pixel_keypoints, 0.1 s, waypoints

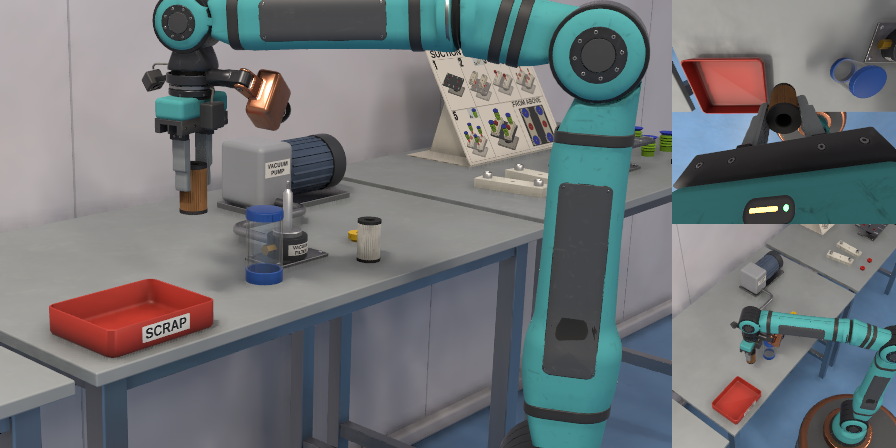R -203 -64 1592, -2 97 26, 48 -22 85, 38. Camera 530, 2 -97 -25

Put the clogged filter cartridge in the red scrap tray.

R327325463318460463337448463
